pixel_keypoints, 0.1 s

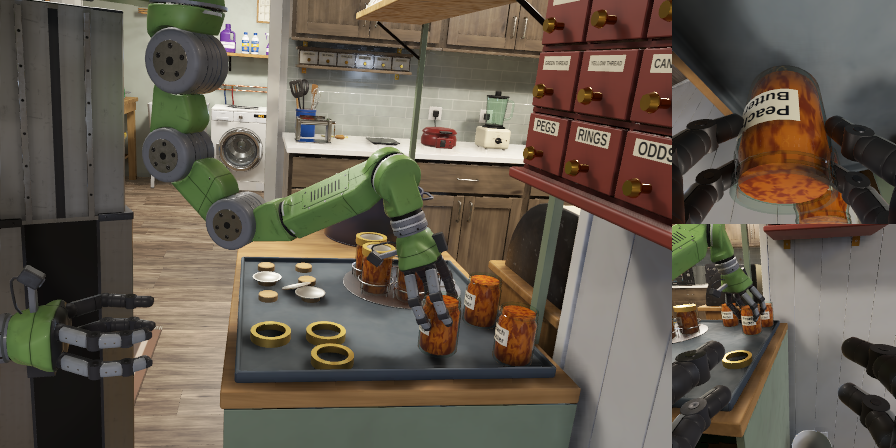R -249 136 723, 96 -1 27, 26 27 -93, 81, tips 18 -49 147, 18 48 146, -18 48 146, -18 -49 147. L 179 152 972, 34 94 11, 34 -23 91, 54, tips 19 35 146, 18 -35 146, -18 -35 146, -18 35 147. Base. Camera 485, 7 -96 -27

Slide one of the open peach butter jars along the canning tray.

R204665500308631503303686497t500500500i500500500m500500500r500500500 L561528510586615503579634518t500486497i500520495m500521495r500479495 B500500500
